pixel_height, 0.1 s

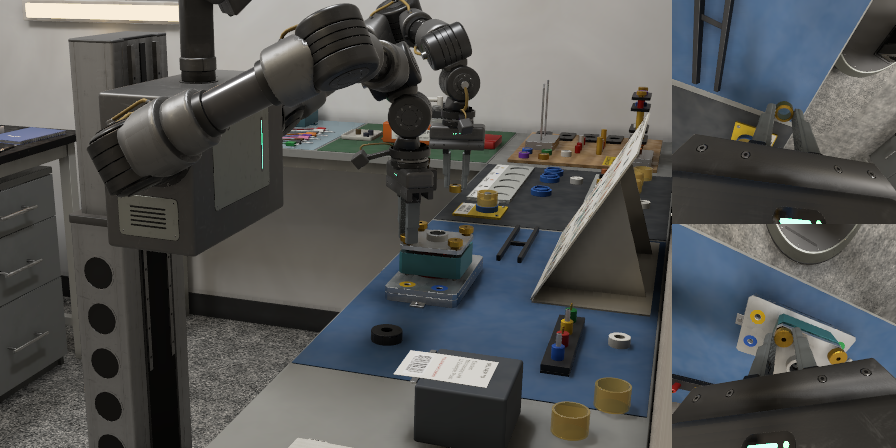R 124 467 1567, 0 100 0, -26 0 96, 25. L 249 460 1922, 0 100 0, -98 0 17, 24. Base. Camera 566, 0 28 96, 100 0 0

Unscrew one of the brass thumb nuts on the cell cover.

R407233099500497500490 L455184100500500500497 B500500500
